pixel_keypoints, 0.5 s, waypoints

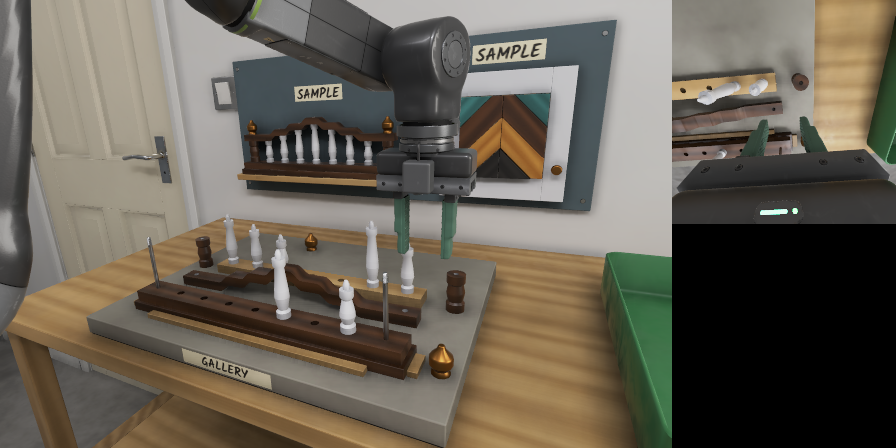R 113 27 522, 5 95 30, 89 9 -44, 44. Camera 327, -5 -95 -30

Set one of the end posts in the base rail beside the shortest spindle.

R623422575596546569643555572
